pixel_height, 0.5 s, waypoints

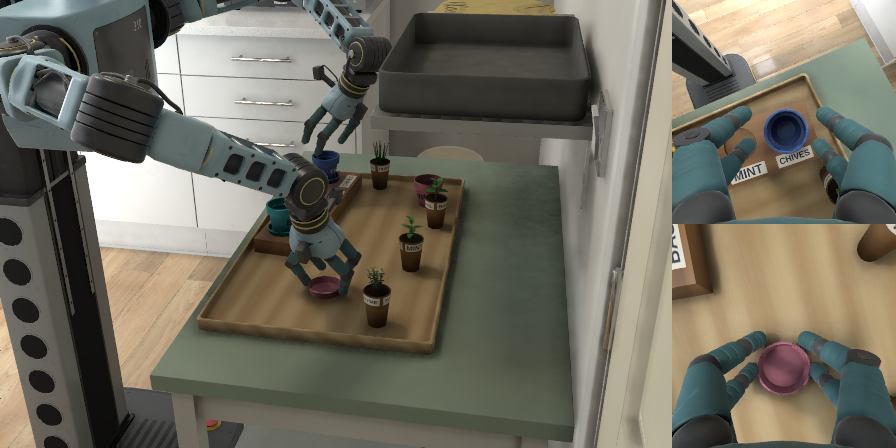R -27 680 1173, 18 93 33, 89 0 -46, 29, tips 19 -24 130, 19 21 129, -19 34 131, -19 -34 131. L -36 584 1568, -41 86 30, 60 1 80, 61, tips 19 39 131, 19 -39 131, -19 -39 131, -19 39 131. Base. Camera 712, -1 45 90, 100 2 0

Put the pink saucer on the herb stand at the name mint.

R328275032500500500499t500500500i500500500m500486498r500514498 L338130158504589502501t500500500i500500500m500499500r500501500 B500501500
